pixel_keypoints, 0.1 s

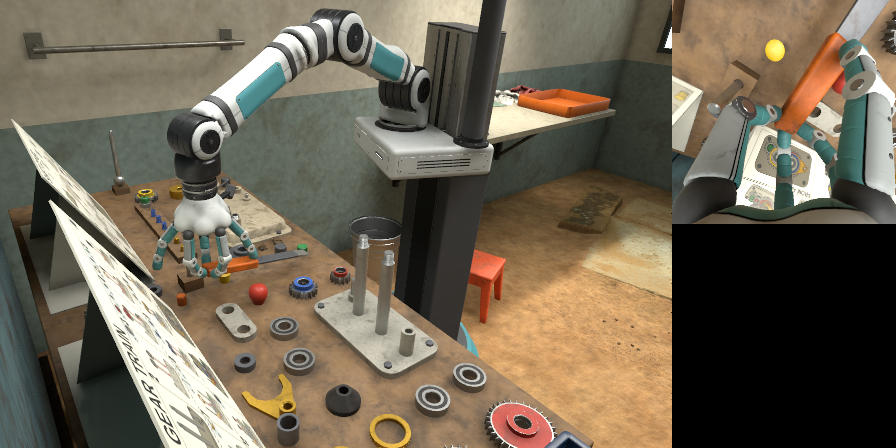R -244 81 913, -4 90 44, 29 43 -85, 21, tips 0 -17 144, 90 -29 145, 12 20 145, -9 13 144, -89 -29 145. Base. Camera 572, 4 -89 -45

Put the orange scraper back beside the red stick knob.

R367487508371566501373577516t502527480i499500500m475464460r513497494l500500500 B500500500
